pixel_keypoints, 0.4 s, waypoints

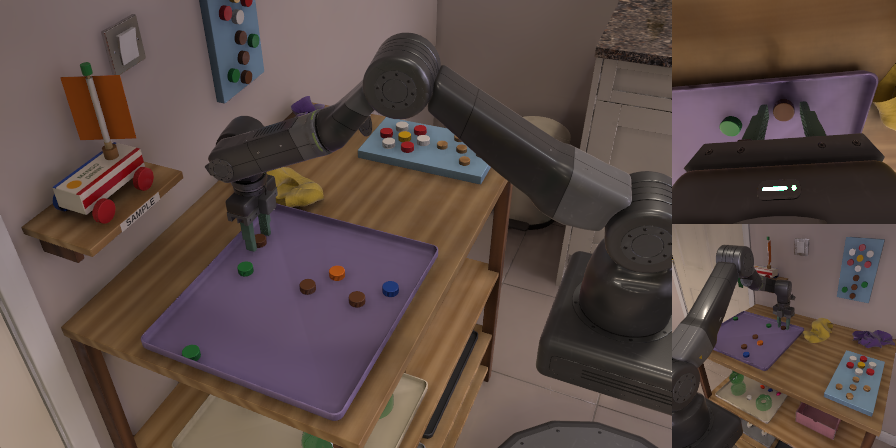R -157 26 1437, 6 79 61, 45 -56 69, 44. Base. Camera 1750, -6 -79 -61

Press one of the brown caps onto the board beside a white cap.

R414445500418523510425512490 B500500500
